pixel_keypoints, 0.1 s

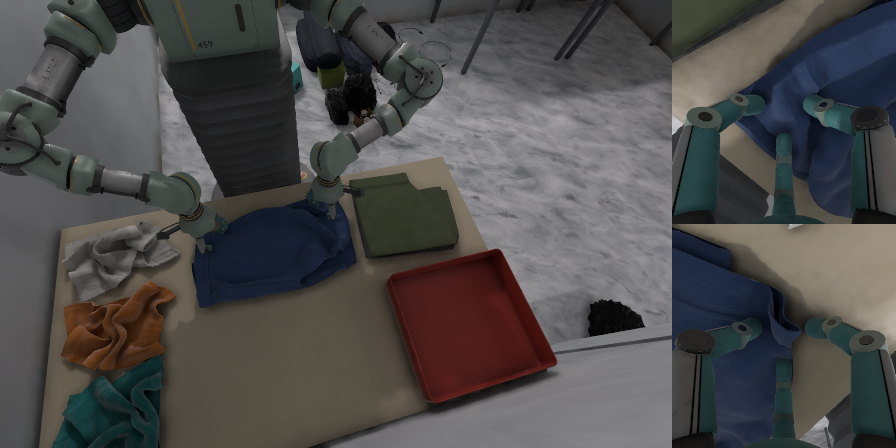R -363 36 945, -5 44 90, -10 -89 44, 48, tips 0 -32 146, 27 16 146, -28 16 146. L -28 -53 1004, -5 44 89, 27 87 -42, 44, tips 0 30 146, 26 -15 147, -26 -15 146. Base. Camera 897, 5 -44 -90

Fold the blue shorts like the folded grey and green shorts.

R360489502373531505374503500t500504500i497497500m503498500 L491441502493484504487461500t500496500i495503500m503502500 B500500500
